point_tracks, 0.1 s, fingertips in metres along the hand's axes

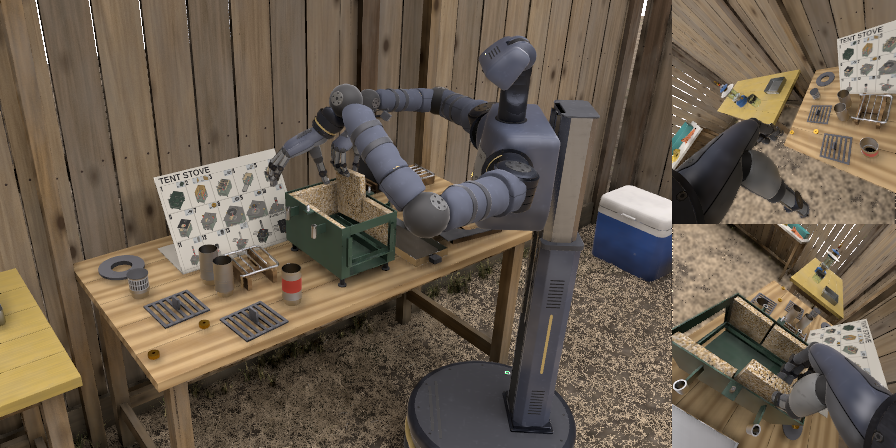R 44 -163 2179, 9 91 41, -78 32 -53, 15, tips 15 31 124, 20 61 125, 4 62 125, -13 60 122, -28 58 110. L -82 -105 1638, 0 89 46, 100 4 -6, 96, tips 15 12 123, 21 -106 124, 4 -106 125, -13 -107 122, -28 -104 102. Base. Camera 1836, 1 -89 -46
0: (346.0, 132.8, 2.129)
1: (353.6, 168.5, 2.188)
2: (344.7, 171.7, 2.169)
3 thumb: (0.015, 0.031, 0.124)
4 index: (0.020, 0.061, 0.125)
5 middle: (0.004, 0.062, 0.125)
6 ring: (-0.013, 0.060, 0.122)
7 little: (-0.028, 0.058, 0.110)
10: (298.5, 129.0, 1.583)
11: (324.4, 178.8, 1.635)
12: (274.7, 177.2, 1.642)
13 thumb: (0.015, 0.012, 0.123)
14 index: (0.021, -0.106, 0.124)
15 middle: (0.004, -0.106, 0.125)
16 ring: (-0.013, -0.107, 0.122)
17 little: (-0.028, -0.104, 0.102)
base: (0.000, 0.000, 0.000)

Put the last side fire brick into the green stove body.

0: (345.9, 137.1, 2.134)
1: (351.6, 173.0, 2.190)
2: (346.5, 175.0, 2.179)
3 thumb: (0.015, 0.048, 0.119)
4 index: (0.020, 0.051, 0.122)
5 middle: (0.004, 0.059, 0.124)
6 ring: (-0.012, 0.059, 0.121)
10: (298.7, 128.9, 1.583)
11: (324.6, 178.8, 1.635)
12: (274.9, 177.2, 1.641)
